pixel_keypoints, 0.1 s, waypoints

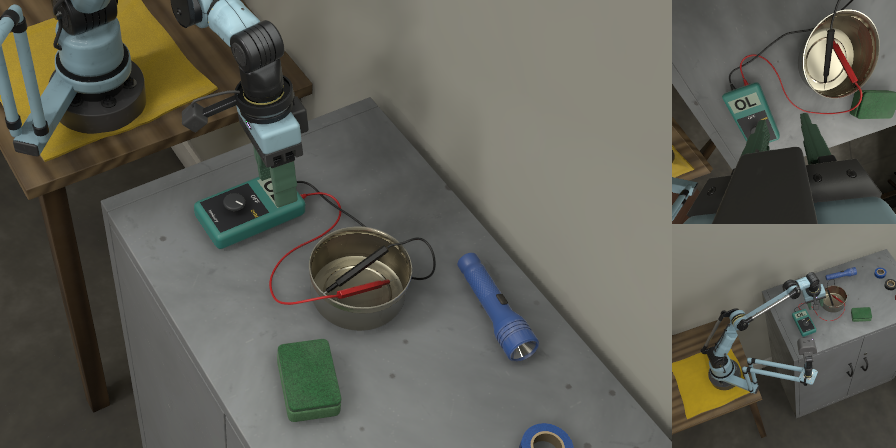R -75 -54 1398, 7 70 71, 41 63 -66, 46. Camera 2062, 5 -64 -76

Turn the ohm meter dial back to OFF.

R396333529390405529408456534
